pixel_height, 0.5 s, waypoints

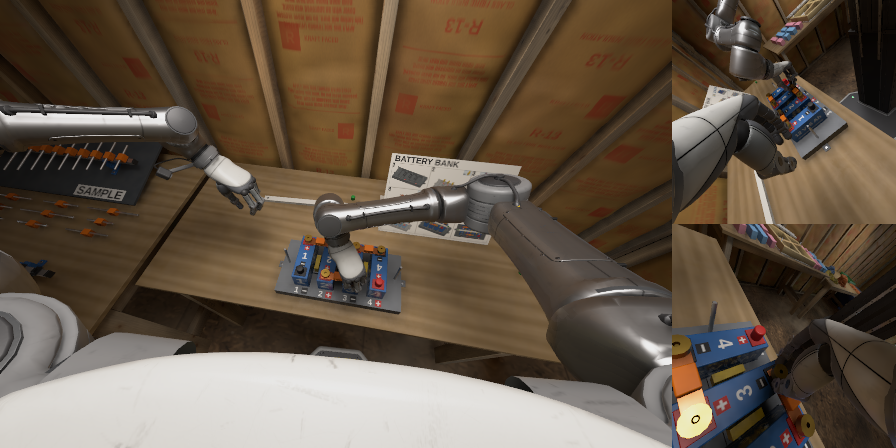R 48 634 248, 0 100 0, 44 0 -90, 18, tips 16 32 134, 25 67 135, 7 66 134, -11 44 70. L -254 498 403, 1 100 0, -96 1 29, 28, tips 15 -28 134, 26 -72 135, 7 -73 135, -11 -44 71. Base. Head 5 55. Camera 761, 0 82 57, 100 0 0

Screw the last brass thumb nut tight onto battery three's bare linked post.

R351276126500615500482t506549473i496476489m499478489r500500494 L246206262500500500501t500500499i500500500m499500500r500500499 B500500500 E501500
